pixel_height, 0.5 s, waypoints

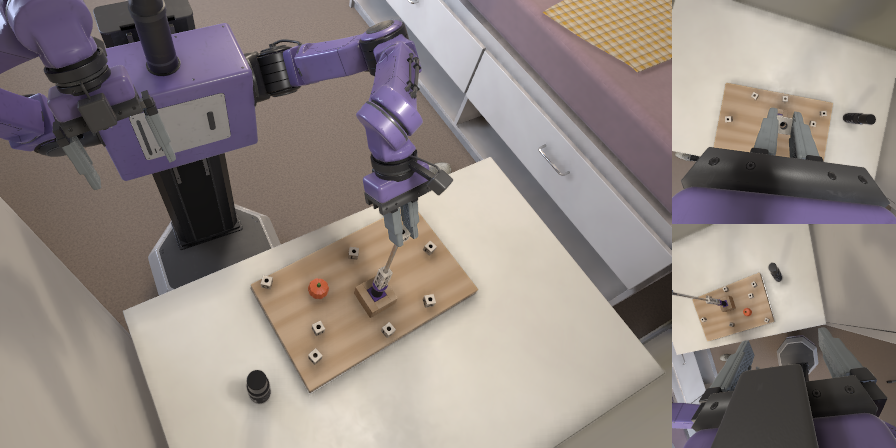R -236 569 407, 25 92 -30, -90 10 -43, 94. L 171 710 392, 25 88 -40, -85 0 -53, 20. Base. Camera 1042, 7 87 49, 100 -8 0

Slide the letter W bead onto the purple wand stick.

R130162473 L393252257500500500480 B500500500
